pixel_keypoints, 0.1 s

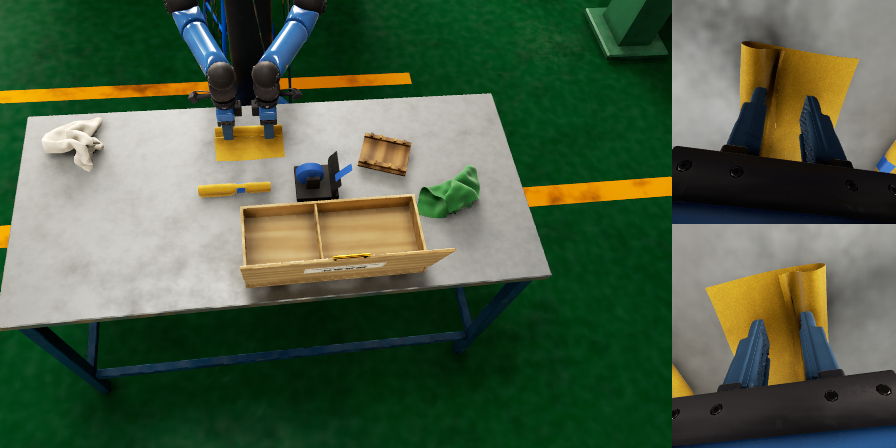R -327 -282 1733, -7 53 84, -11 -85 52, 32. L -206 -289 1746, -7 52 85, 11 85 -52, 34. Base. Camera 2312, 8 -48 -88

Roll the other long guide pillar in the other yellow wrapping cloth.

R390315503393367502393348503 L431312504432364502431345503 B500500500
